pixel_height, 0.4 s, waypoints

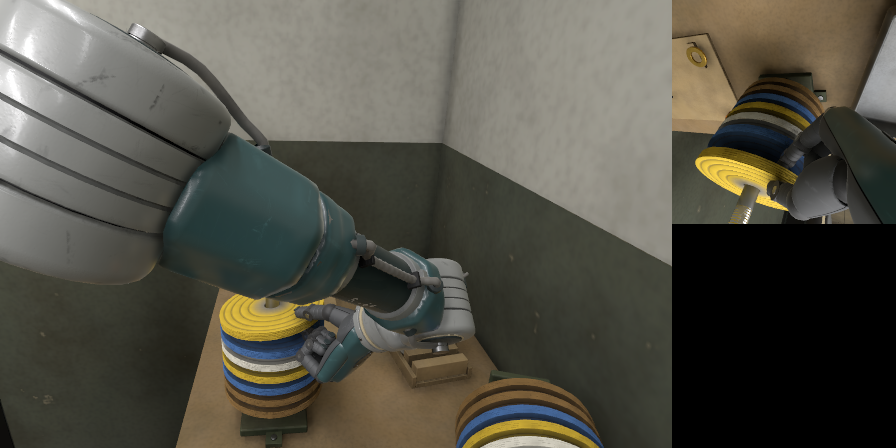R -32 332 494, -75 6 66, 4 100 -4, 0, tips 15 35 124, 16 56 125, 7 45 63, -10 43 56, -22 41 51. Base. Camera 527, 1 36 93, 100 -4 0

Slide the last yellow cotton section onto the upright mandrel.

R305320199500500500502t500499500i500501500m500500500r500499500l500500500
